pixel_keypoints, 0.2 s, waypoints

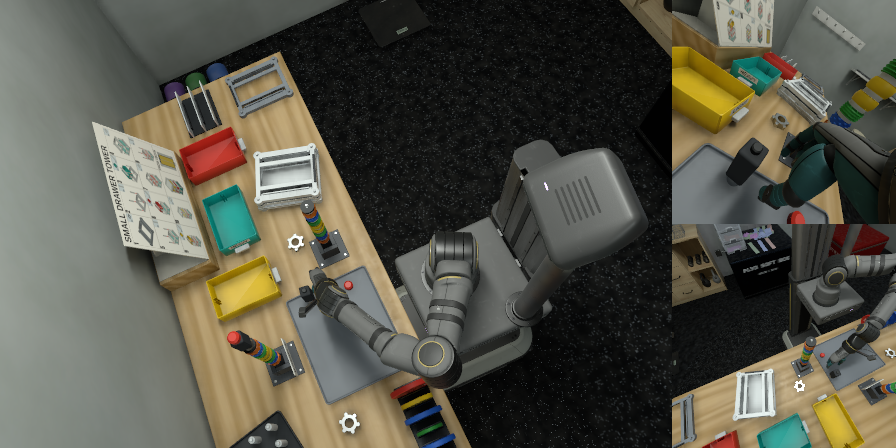R -56 179 1503, -4 42 91, -27 -88 40, 30, tips 13 10 105, 12 68 105, 6 36 62. Base. Camera 2268, -16 -37 -92

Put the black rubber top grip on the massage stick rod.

R479572501482607500476579502t500500500i500500500m500500500 B500500500
